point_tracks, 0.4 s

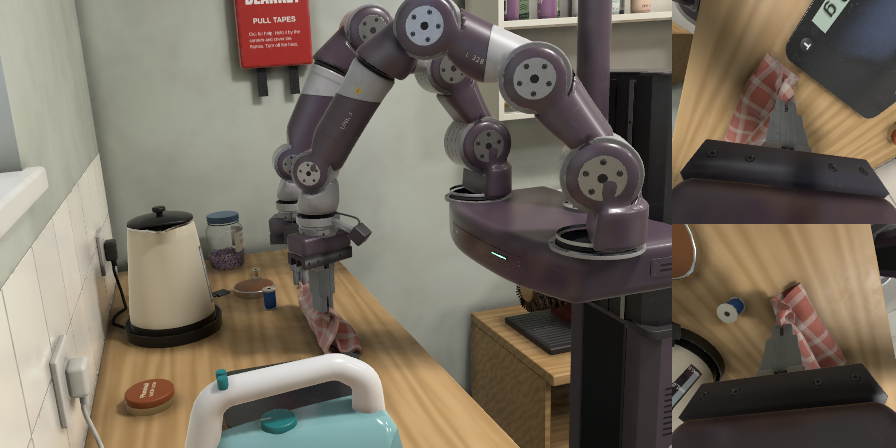R -68 102 1251, 7 97 24, 99 -4 -13, 2. L -22 130 1074, 5 97 25, -79 19 -58, 2. Base. Camera 478, -7 -97 -25
0: (294.4, 215.5, 1.222)
1: (294.0, 276.0, 1.253)
2: (305.5, 275.7, 1.250)
10: (318.0, 231.9, 1.044)
11: (316.5, 303.4, 1.067)
12: (327.2, 300.0, 1.080)
base: (0.000, 0.000, 0.000)

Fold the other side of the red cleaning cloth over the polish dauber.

0: (317.8, 218.0, 1.233)
1: (317.3, 278.4, 1.261)
2: (328.4, 277.0, 1.264)
10: (350.9, 236.9, 1.057)
11: (349.2, 306.9, 1.083)
12: (360.1, 304.7, 1.090)
